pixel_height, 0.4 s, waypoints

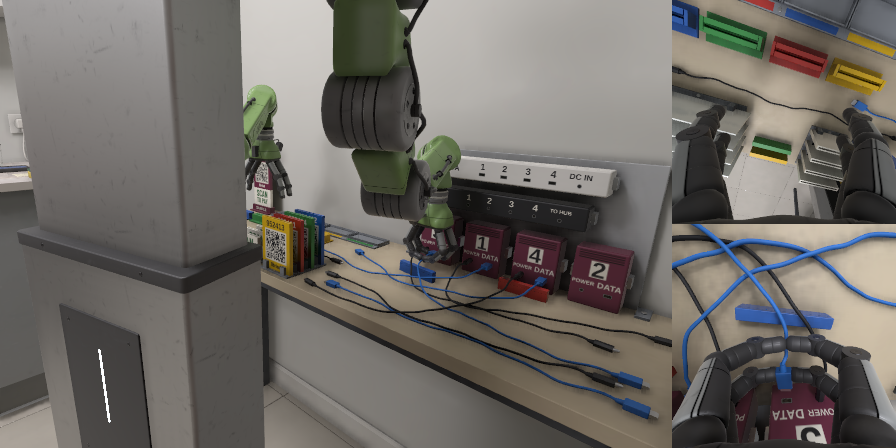R 230 337 932, -1 100 4, -72 -4 70, 0, tips 18 -4 130, 18 9 130, -18 12 128, -18 -14 129. L -207 225 1204, 0 100 2, 89 1 -46, 126, tips 18 74 147, 18 -74 147, -18 -74 147, -18 74 147. Base. Camera 367, 1 26 97, 100 -2 0

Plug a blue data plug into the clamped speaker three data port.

R429261022502500500501t501519483i500470474m500473479r500529478 L264189143500500500500 B500500500
